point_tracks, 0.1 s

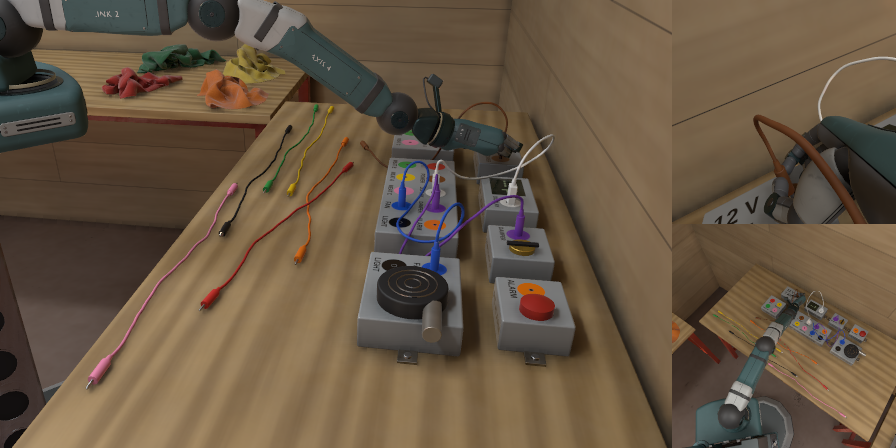R 325 -147 1184, 64 14 76, 69 32 -65, 1, tips 19 36 106, 19 58 107, 6 45 63. Base. Camera 481, 0 -89 -46
0: (474.4, 131.0, 1.093)
1: (498.8, 145.5, 1.191)
2: (508.1, 148.0, 1.178)
3: (0.019, 0.036, 0.106)
4: (0.019, 0.058, 0.107)
5: (0.006, 0.045, 0.063)
base: (0.000, 0.000, 0.000)

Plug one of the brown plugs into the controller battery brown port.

0: (473.3, 133.9, 1.097)
1: (498.0, 148.4, 1.194)
2: (507.0, 150.9, 1.181)
3: (0.020, 0.048, 0.099)
4: (0.021, 0.046, 0.100)
